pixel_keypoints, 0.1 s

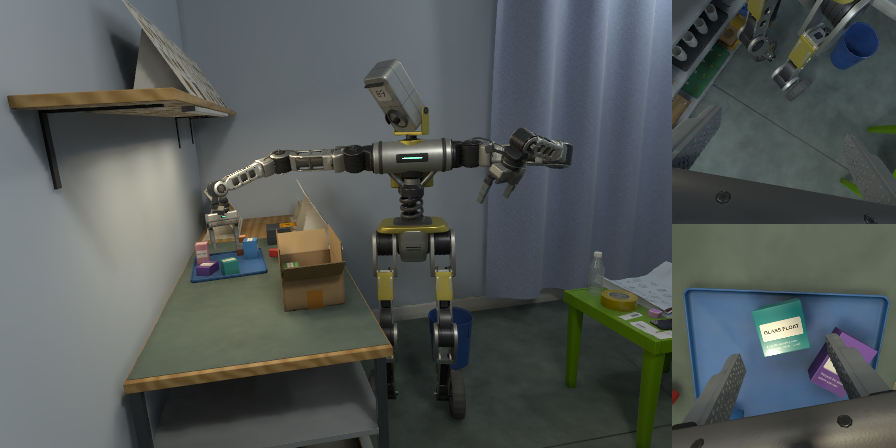R -412 77 1666, 12 99 11, -87 16 -46, 75. L 513 -89 1444, -20 75 63, 87 -17 47, 110. Base. Camera 556, -6 -97 -23

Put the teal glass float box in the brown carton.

R386495505403539505378545505 L672412500 B500500500
